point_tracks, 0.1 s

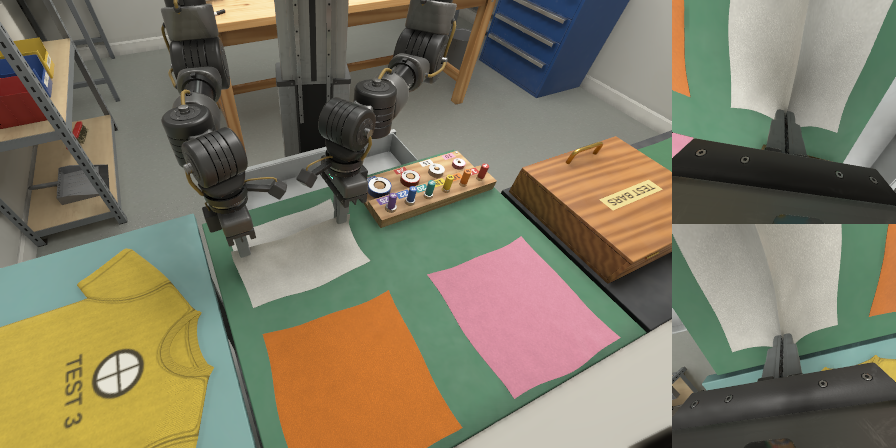R -177 47 676, 2 70 71, 42 64 -64, 2. L 9 -17 735, -5 72 69, -43 -64 64, 2. Base. Camera 1406, 2 -65 -76
0: (228.0, 200.5, 0.591)
1: (241.0, 243.7, 0.683)
2: (243.9, 251.5, 0.669)
10: (342.8, 167.0, 0.652)
11: (337.0, 211.7, 0.742)
12: (341.6, 218.3, 0.728)
base: (0.000, 0.000, 0.000)

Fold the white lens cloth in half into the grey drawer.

0: (226.5, 186.0, 0.582)
1: (240.7, 233.9, 0.670)
2: (243.6, 241.6, 0.655)
10: (345.5, 153.2, 0.644)
11: (338.5, 202.2, 0.729)
12: (343.5, 208.6, 0.714)
